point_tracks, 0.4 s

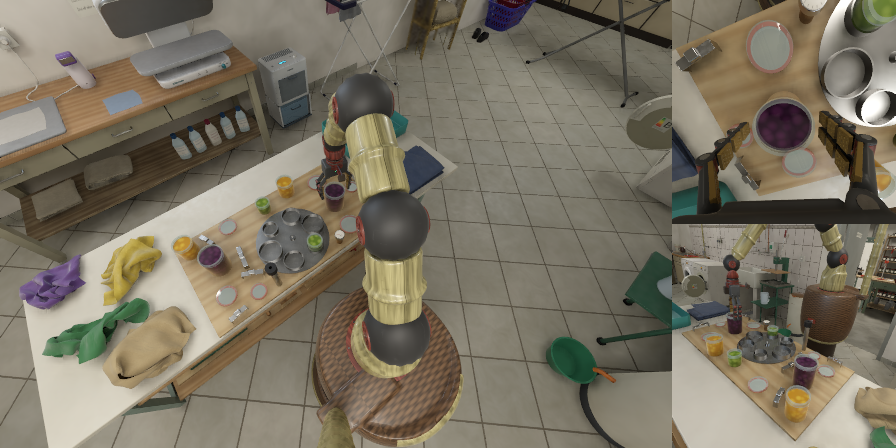R -6 -144 1124, 0 52 86, -93 32 -19, 108. Camera 1003, 0 -52 -85
0: (333.5, 170.1, 1.021)
1: (347.3, 185.1, 1.136)
2: (319.6, 193.8, 1.111)

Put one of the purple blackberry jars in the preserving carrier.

0: (333.6, 170.2, 1.021)
1: (344.3, 186.1, 1.134)
2: (322.7, 192.9, 1.114)
